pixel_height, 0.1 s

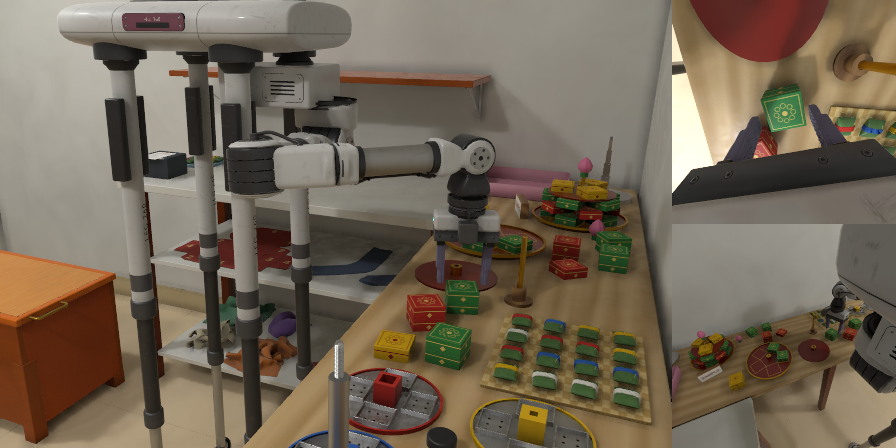R 231 416 1005, 0 100 -1, 100 0 -10, 67. Base. Camera 479, 0 30 95, 100 -1 0

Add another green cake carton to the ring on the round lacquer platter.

R461279056500500501497 B500500500
